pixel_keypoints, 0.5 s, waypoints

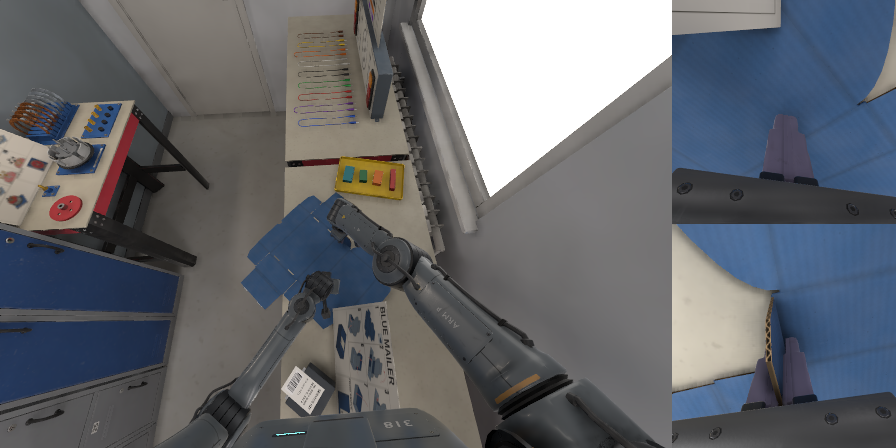R 24 62 952, -4 43 90, -68 65 -35, 7. L -26 235 860, 11 26 96, -99 -6 13, 0. Base. Head -4 67. Camera 924, 0 -39 -92

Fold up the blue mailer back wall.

R507503501506518499504521504 L485592497490588499497594492
